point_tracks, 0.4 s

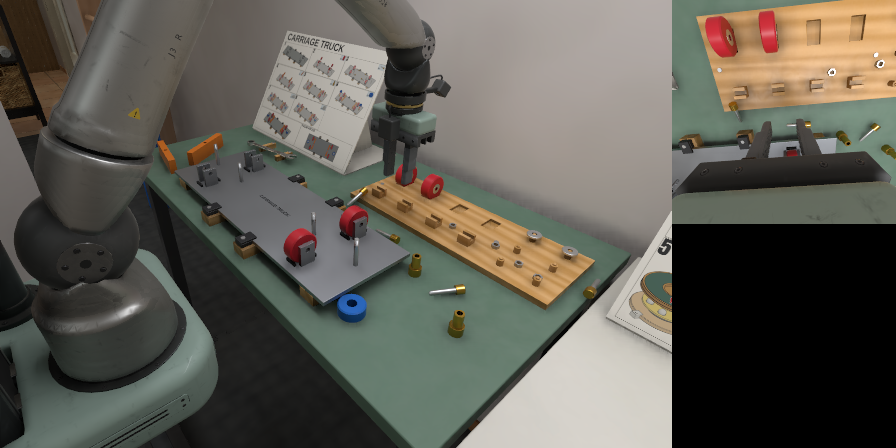R 116 -96 769, -1 84 55, 64 42 -64, 35. Base. Camera 423, 1 -84 -55
0: (402.9, 108.6, 0.704)
1: (386.3, 167.1, 0.786)
2: (407.7, 177.0, 0.751)
base: (0.000, 0.000, 0.000)

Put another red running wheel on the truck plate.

0: (434.1, 97.8, 0.758)
1: (415.4, 153.5, 0.841)
2: (436.7, 162.2, 0.806)
